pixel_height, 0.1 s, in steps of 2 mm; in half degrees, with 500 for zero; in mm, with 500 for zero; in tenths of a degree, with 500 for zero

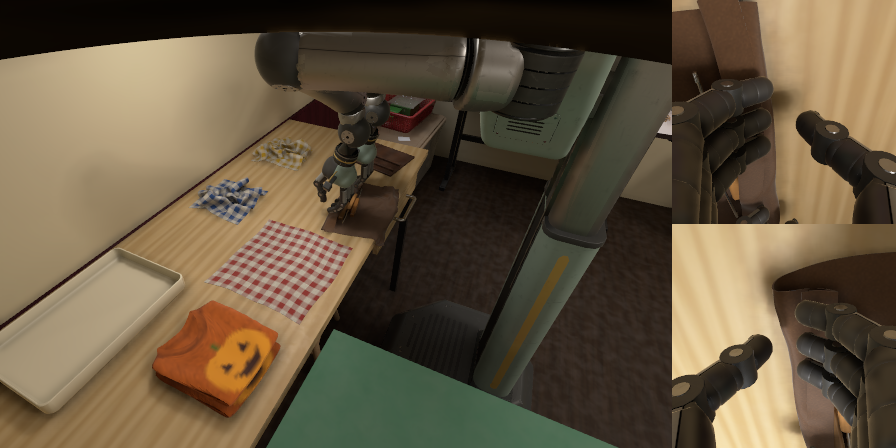R 48 623 973, -25 96 14, 86 28 -43, 16, tips 0 -17 145, 23 16 146, 0 16 146, -23 15 147. L -15 615 840, -25 96 13, -85 -29 44, 16, tips 0 17 145, 23 -16 146, 0 -16 147, -23 -16 147. Base. Camera 1446, 0 64 77, 100 -1 0

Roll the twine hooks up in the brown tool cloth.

R350179407500500500499t500500500i500500500m500500500r500500500 L329202412500500500501t500501500i500500500m500501499r500500500 B500500500
